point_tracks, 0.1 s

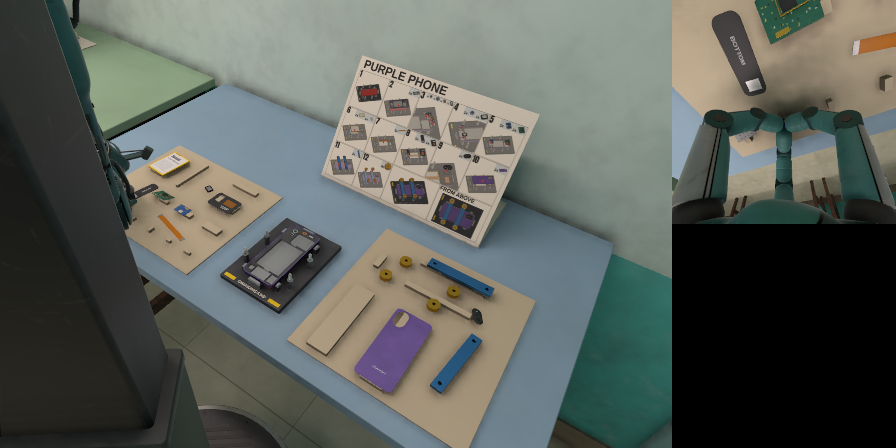R -486 -36 1042, -6 73 68, 2 68 -73, 5, tips 0 -10 136, 9 5 136, -9 5 136. Base. Camera 719, 6 -73 -68
0: (101.1, 162.7, 0.960)
1: (117.9, 203.1, 1.051)
2: (114.3, 210.4, 1.033)
3: (0.000, -0.010, 0.136)
4: (0.009, 0.005, 0.136)
5: (-0.009, 0.005, 0.136)
base: (0.000, 0.000, 0.000)

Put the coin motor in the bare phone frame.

0: (99.7, 155.8, 0.947)
1: (116.6, 198.1, 1.036)
2: (113.6, 204.0, 1.021)
3: (0.000, -0.008, 0.134)
4: (0.005, 0.003, 0.133)
5: (-0.005, 0.003, 0.133)
